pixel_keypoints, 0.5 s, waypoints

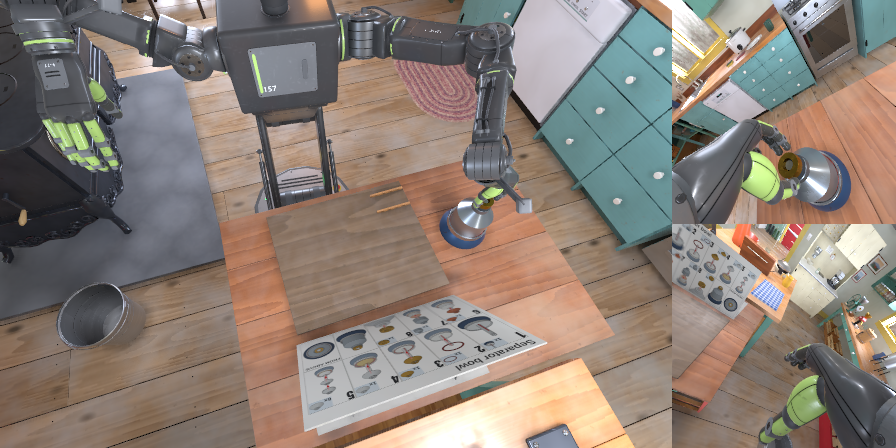R -395 -154 565, -1 44 90, 19 88 -43, 96, tips 15 -12 123, 21 106 124, 4 106 125, -13 107 122, -28 104 102. L 366 -61 774, -2 45 89, -87 44 -23, 41, tips 15 -19 124, 24 -75 125, 6 -75 125, -10 -40 66, -21 -39 60. Base. Camera 827, 1 -44 -90

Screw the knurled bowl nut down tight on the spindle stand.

R227285500 L674417500642464505655457495t501486498i499509500m500508499r500500498l500500499 B500500500
